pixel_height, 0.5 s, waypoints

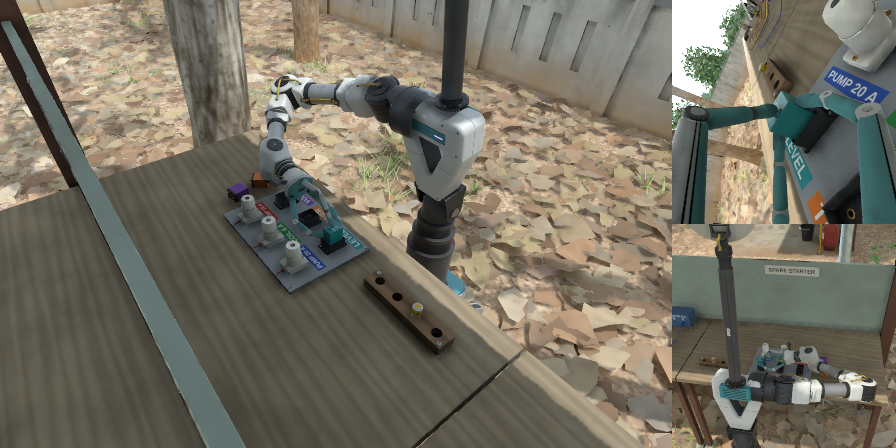R -8 707 799, 57 29 -77, -19 96 22, 31, tips 0 -15 195, 25 8 199, -24 7 199. Base. Camera 775, 0 65 76, 100 -1 0

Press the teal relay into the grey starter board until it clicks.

R330226073500500500510t500491501i505504500m495504500 B500500500
